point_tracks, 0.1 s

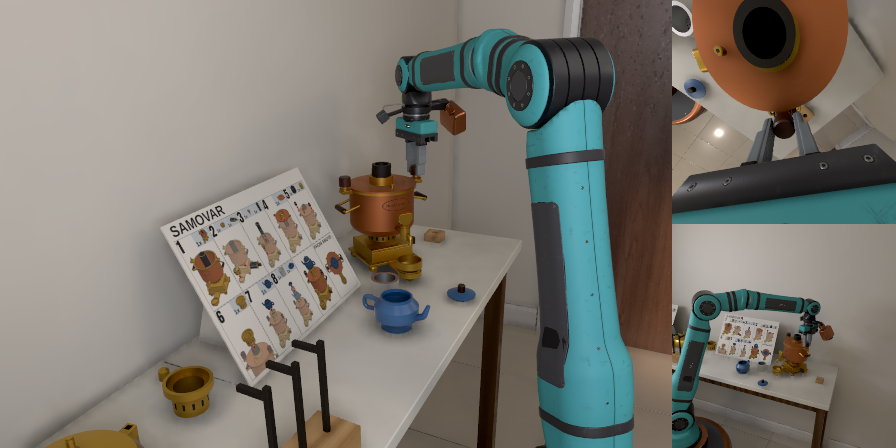R 195 -135 1383, 4 94 33, -46 -28 84, 27. Camera 564, -4 -94 -33
0: (415.2, 118.3, 1.342)
1: (420.3, 169.6, 1.363)
2: (409.2, 165.7, 1.402)

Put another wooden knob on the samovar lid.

0: (415.1, 118.8, 1.344)
1: (414.3, 170.3, 1.364)
2: (414.9, 166.0, 1.404)
